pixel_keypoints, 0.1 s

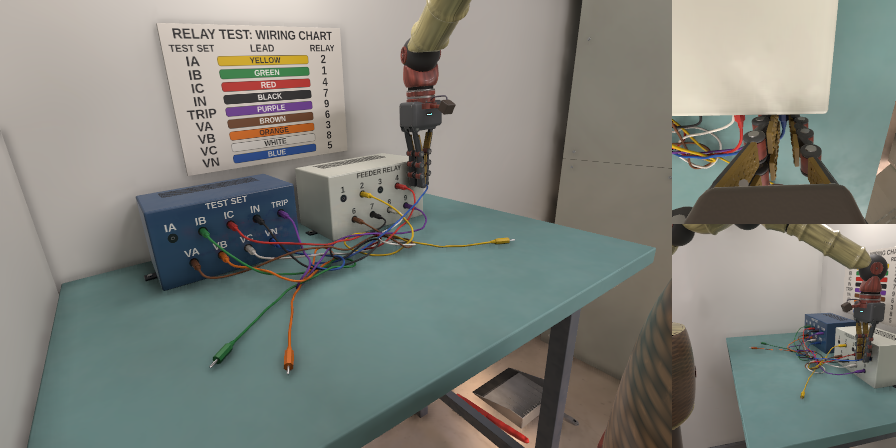R 207 -111 901, 8 95 32, 83 -23 50, 11. Base. Camera 309, -7 -94 -32

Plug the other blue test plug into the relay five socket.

R581352503578428508585426503 B500500500
